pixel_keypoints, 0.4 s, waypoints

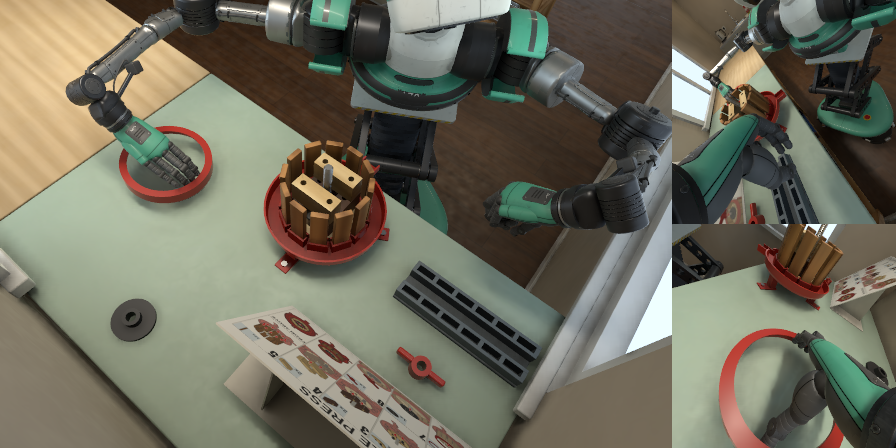R -377 -143 1047, 3 37 93, 84 50 -22, 96, tips 14 -31 110, 21 128 108, 4 129 109, -11 127 107, -30 123 86. L 306 -1 828, -6 50 86, 74 60 -30, 21, tips 15 -29 125, 24 -65 126, 7 -65 126, -10 -41 66, -21 -39 60. Base. Camera 895, 6 -49 -87

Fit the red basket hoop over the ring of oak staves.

R323343441326373449366409446t505475474i501506496m501511495r495515488l499502497 L697440500680509499658485501t500501500i500500500m500500500r500500499l500500500 B500500500
